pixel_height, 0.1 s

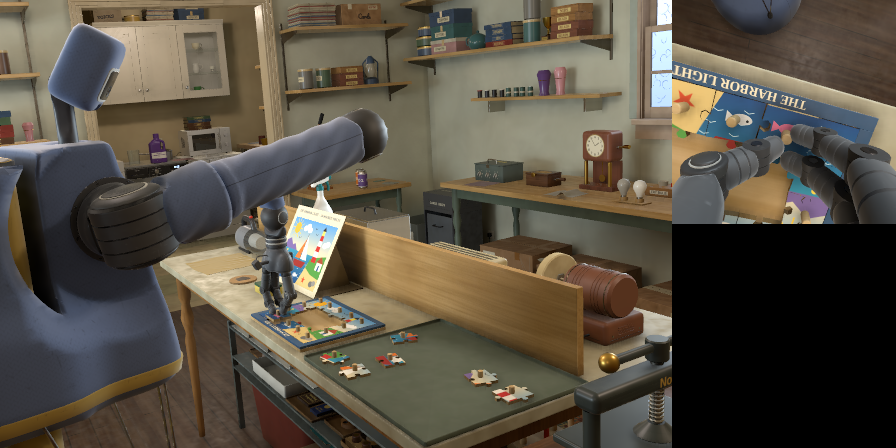R -204 603 1872, -3 100 0, -65 -2 76, 0, tips 0 -11 175, 15 16 178, -15 7 176. Base. Camera 656, -2 20 98, 100 8 0

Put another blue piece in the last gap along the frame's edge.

R280306053500500499499t500501500i500497499m500501500 B500500500
